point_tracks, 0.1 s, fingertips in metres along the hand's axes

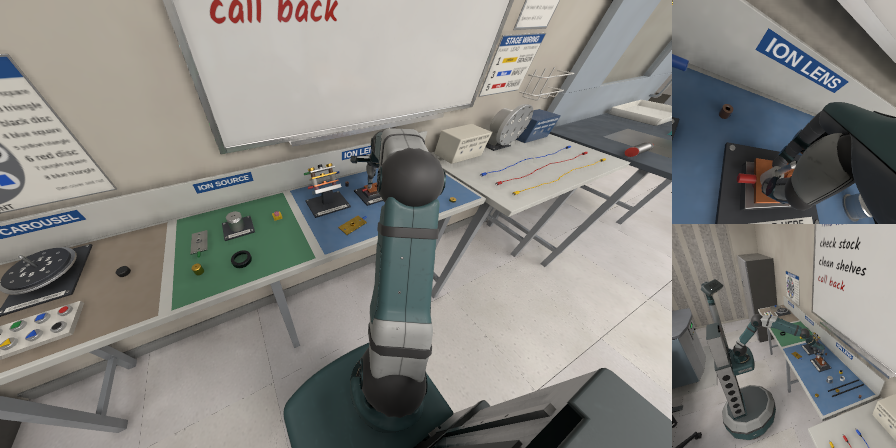R 133 -166 892, -3 72 69, 12 -69 72, 6, tips 15 30 124, 16 57 126, 7 44 63. Base. Head -27 44. Camera 566, 0 -72 -69
0: (373.3, 152.3, 0.808)
1: (368.7, 182.6, 0.882)
2: (368.8, 179.1, 0.901)
3 thumb: (0.015, 0.030, 0.124)
4 index: (0.016, 0.057, 0.126)
5 middle: (0.007, 0.044, 0.063)
base: (0.000, 0.000, 0.000)
head: (-0.475, 0.765)

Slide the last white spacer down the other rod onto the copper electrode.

0: (374.0, 146.5, 0.793)
1: (369.3, 178.3, 0.865)
2: (369.4, 173.8, 0.888)
3 thumb: (0.015, 0.024, 0.124)
4 index: (0.015, 0.065, 0.125)
5 middle: (0.007, 0.044, 0.064)
